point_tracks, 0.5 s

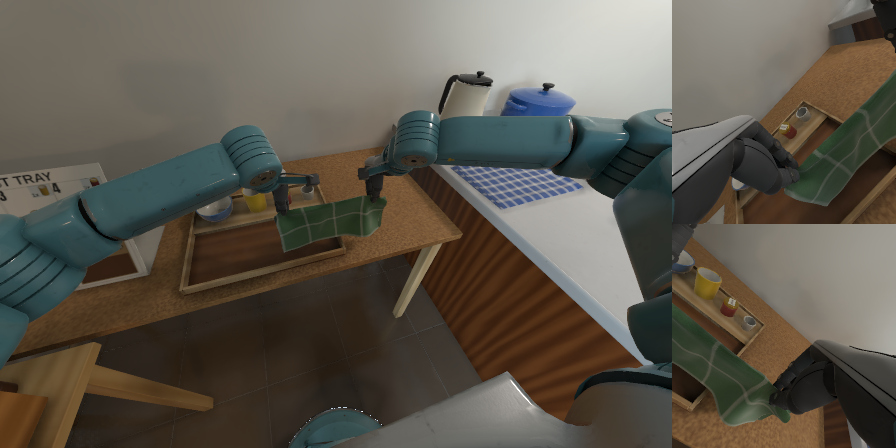R 92 -74 569, 0 68 73, -20 -72 67, 0, tips 15 36 125, 20 51 126, 4 50 127. L -127 -40 539, 0 68 74, 20 72 -66, 0, tips 16 -35 124, 22 -46 124, 5 -44 124. Base. Head -18 47. Camera 551, 0 -68 -73
0: (378.0, 150.8, 0.481)
1: (372.5, 196.6, 0.563)
2: (370.0, 191.6, 0.576)
3: (0.015, 0.036, 0.125)
4: (0.020, 0.051, 0.126)
5: (0.004, 0.050, 0.127)
10: (271.6, 162.5, 0.450)
11: (282.3, 209.1, 0.532)
12: (281.9, 203.5, 0.545)
13: (0.016, -0.035, 0.124)
14: (0.022, -0.046, 0.124)
15: (0.005, -0.044, 0.124)
base: (0.000, 0.000, 0.000)
head: (-0.306, 0.821)

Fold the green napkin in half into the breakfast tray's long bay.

0: (343.4, 176.0, 0.437)
1: (343.1, 221.6, 0.519)
2: (340.6, 215.6, 0.532)
3: (0.017, 0.061, 0.116)
4: (0.019, 0.037, 0.120)
5: (0.005, 0.039, 0.122)
10: (221.4, 196.0, 0.398)
11: (242.1, 242.1, 0.479)
12: (242.1, 235.1, 0.492)
13: (0.017, -0.054, 0.117)
14: (0.019, -0.034, 0.119)
15: (0.005, -0.040, 0.122)
